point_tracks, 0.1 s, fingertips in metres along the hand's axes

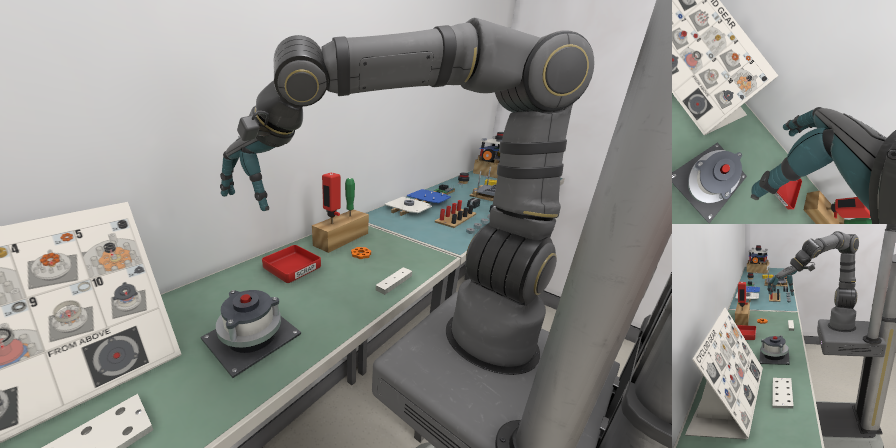R -148 -44 512, -7 91 41, -80 -30 53, 81, tips 13 -8 104, 18 87 105, 3 87 105. Base. Camera 453, -1 -92 -39
0: (239.4, 118.4, 0.463)
1: (264.6, 203.8, 0.486)
2: (224.7, 188.3, 0.539)
3 thumb: (0.013, -0.008, 0.104)
4 index: (0.018, 0.087, 0.105)
5 middle: (0.003, 0.087, 0.105)
base: (0.000, 0.000, 0.000)

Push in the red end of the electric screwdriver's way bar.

0: (273.6, 129.0, 0.522)
1: (292.1, 205.1, 0.547)
2: (253.5, 189.5, 0.597)
3 thumb: (0.013, -0.005, 0.105)
4 index: (0.018, 0.085, 0.106)
5 middle: (0.003, 0.086, 0.105)
